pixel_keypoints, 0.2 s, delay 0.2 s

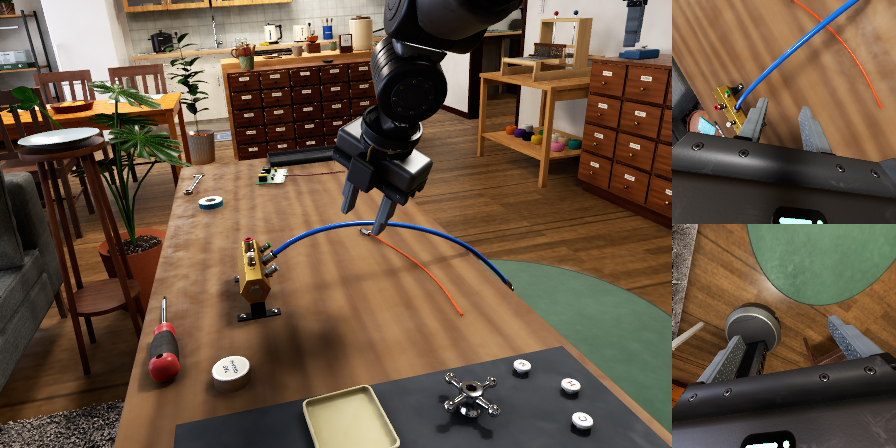R 609 -381 1028, 6 92 38, 54 -36 77, 110. L 38 -13 671, -18 67 72, 76 56 -33, 42. Camera 379, -6 -92 -38

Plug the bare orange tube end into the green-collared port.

R803134500 L593361539589500496549476493
